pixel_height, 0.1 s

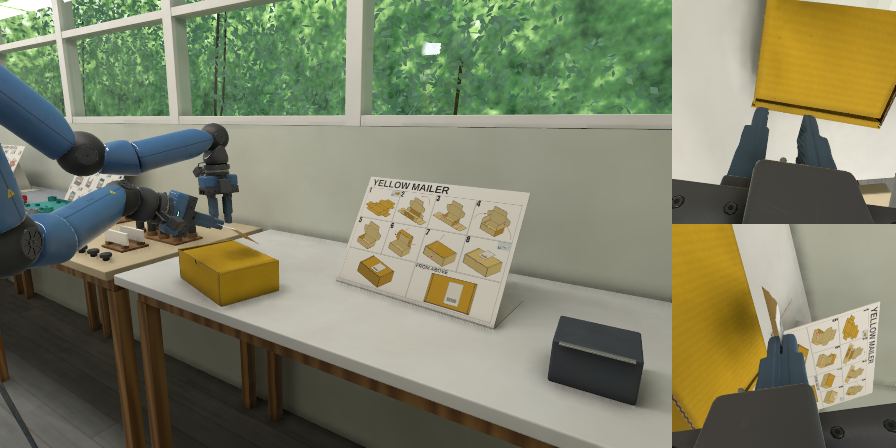R -287 235 1001, 71 37 60, 28 -93 24, 0. L -314 259 1149, 5 100 -5, -76 0 -65, 28. Base. Camera 405, 0 23 97, 100 -1 0

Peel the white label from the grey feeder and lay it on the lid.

R214231150500500500500 L221219145 B500500500
